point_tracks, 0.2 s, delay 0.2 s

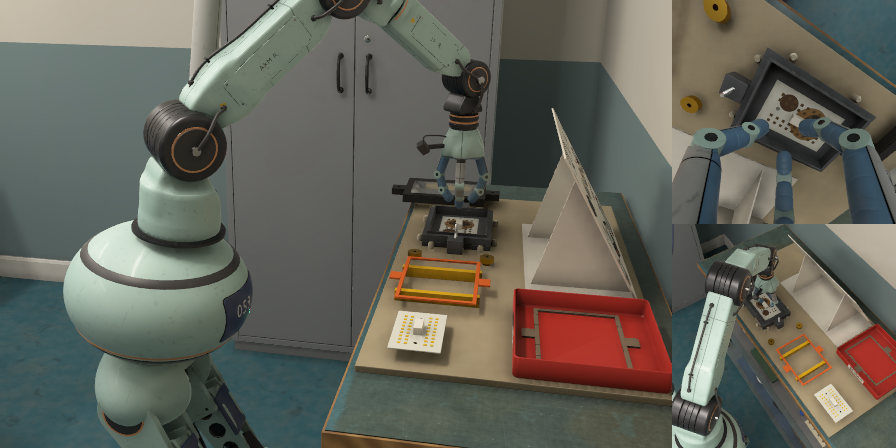R 260 -55 1697, 0 94 33, 20 -32 92, 38, tips 0 -27 146, 23 13 146, -23 14 146. Base. Camera 617, 1 -94 -33
0: (461.9, 140.4, 1.657)
1: (458.4, 200.7, 1.670)
2: (460.0, 192.5, 1.723)
3: (0.000, -0.027, 0.146)
4: (0.023, 0.013, 0.146)
5: (-0.023, 0.014, 0.146)
base: (0.000, 0.000, 0.000)

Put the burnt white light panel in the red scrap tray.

0: (461.8, 138.6, 1.672)
1: (458.0, 198.3, 1.686)
2: (459.6, 190.0, 1.739)
4: (0.023, 0.014, 0.146)
5: (-0.024, 0.014, 0.146)
